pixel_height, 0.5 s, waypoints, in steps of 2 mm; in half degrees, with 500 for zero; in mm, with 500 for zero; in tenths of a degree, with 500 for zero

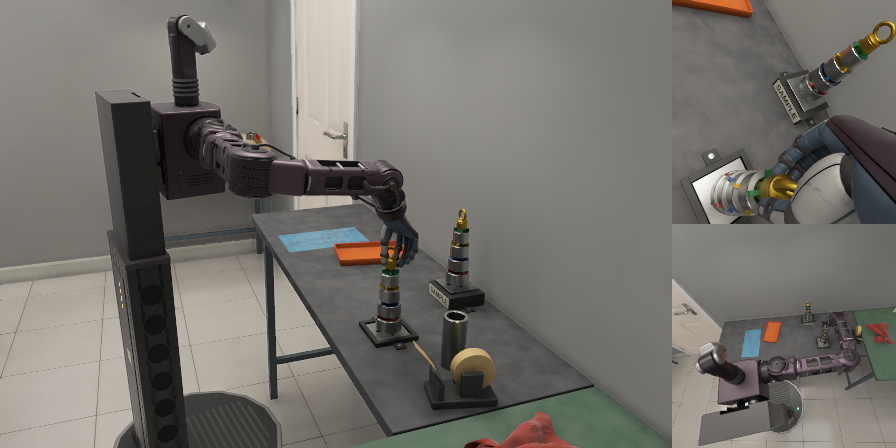R 122 498 1149, -20 96 -19, 70 28 66, 19, tips 14 24 104, 18 54 105, 3 56 105, -10 50 102, -23 52 92. Base. Camera 1478, 0 34 94, 100 -1 0

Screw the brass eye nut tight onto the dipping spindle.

R391260490500629500486t499515495i500492498m501492497r500500500l500500500 B500500500
